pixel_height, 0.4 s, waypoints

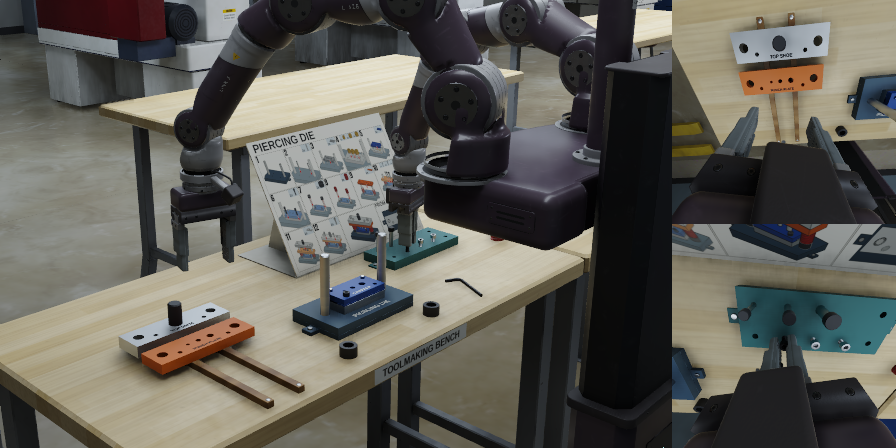R 154 686 1865, 1 100 0, 48 0 88, 12. L -218 550 1407, -1 100 0, 87 1 50, 70. Base. Camera 736, 0 33 94, 100 0 0

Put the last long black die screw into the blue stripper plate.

R406232063500501500489 L205257186500500500500 B500500500
